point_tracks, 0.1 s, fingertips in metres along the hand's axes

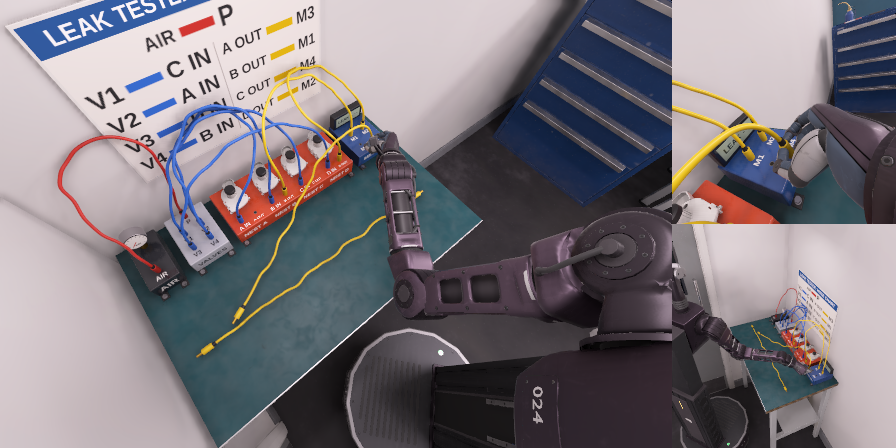R 92 -227 832, -60 -30 74, 72 -60 33, 0, tips 13 30 89, 15 49 91, 6 36 55, -8 33 50, -17 31 46. Base. Camera 1525, 4 -45 -89
0: (402.6, 144.1, 0.743)
1: (366.3, 141.0, 0.829)
2: (371.4, 137.2, 0.835)
3 thumb: (0.013, 0.030, 0.089)
4 index: (0.015, 0.049, 0.091)
5 middle: (0.006, 0.036, 0.055)
6 ring: (-0.008, 0.033, 0.050)
7 little: (-0.017, 0.031, 0.046)
base: (0.000, 0.000, 0.000)

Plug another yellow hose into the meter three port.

0: (402.0, 146.6, 0.750)
1: (365.4, 141.2, 0.832)
2: (370.4, 137.4, 0.839)
3 thumb: (0.017, 0.048, 0.077)
4 index: (0.020, 0.030, 0.077)
5 middle: (0.006, 0.036, 0.056)
7 little: (-0.017, 0.031, 0.047)
